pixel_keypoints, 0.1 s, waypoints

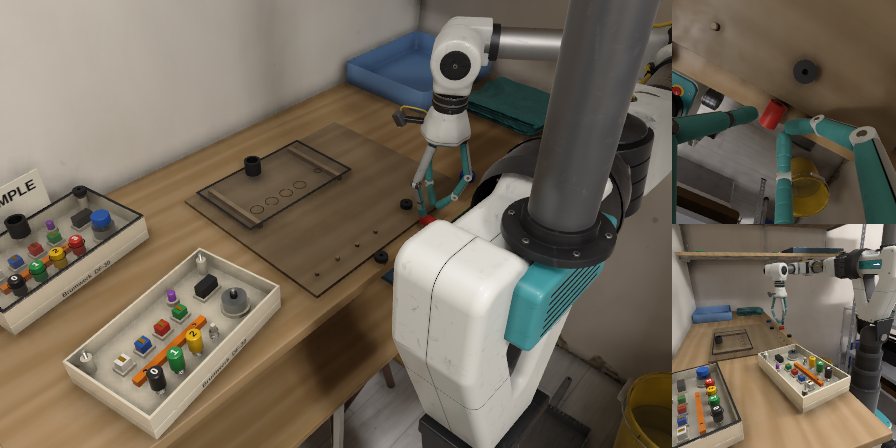R 188 -40 1087, -1 77 64, 70 -45 55, 20, tips 0 -36 199, 6 3 199, -6 4 200. Base. Camera 711, 0 -77 -64

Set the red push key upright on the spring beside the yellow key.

R604403514589489511602473514t500500500i500500500m500500500 B500500500
